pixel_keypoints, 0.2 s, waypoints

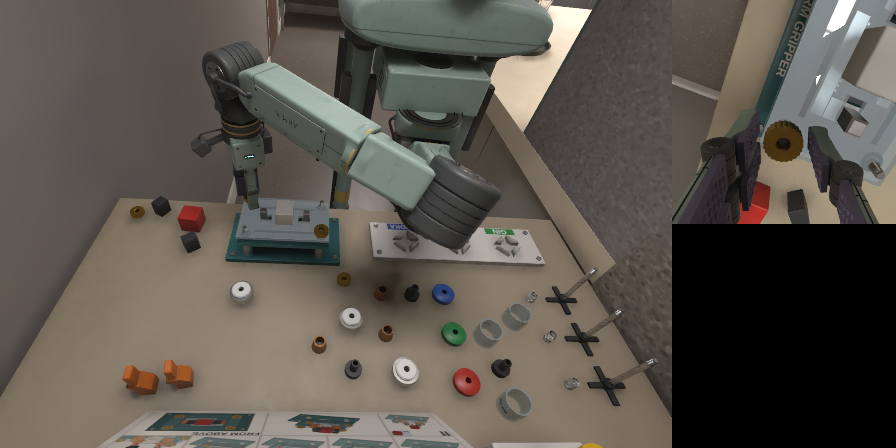R -172 -61 685, -9 68 73, 39 70 -60, 35. Base. Camera 571, 9 -68 -73

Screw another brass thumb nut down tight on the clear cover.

R408378500405443491423463509
